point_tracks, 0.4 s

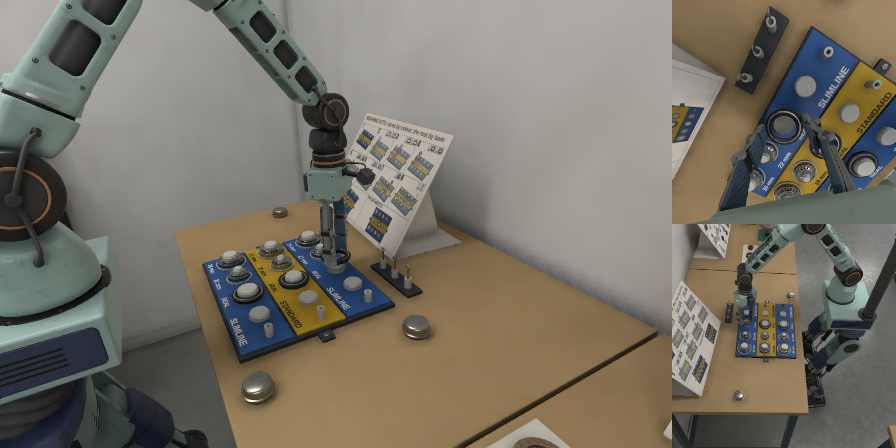R -1 51 834, 7 92 40, -32 40 -86, 59. Base. Camera 435, -6 -91 -40
0: (330.7, 193.4, 0.786)
1: (340.5, 239.2, 0.868)
2: (328.4, 256.3, 0.800)
base: (0.000, 0.000, 0.000)

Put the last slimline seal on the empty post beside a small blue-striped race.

0: (330.6, 194.6, 0.787)
1: (340.3, 240.2, 0.869)
2: (328.2, 257.4, 0.801)
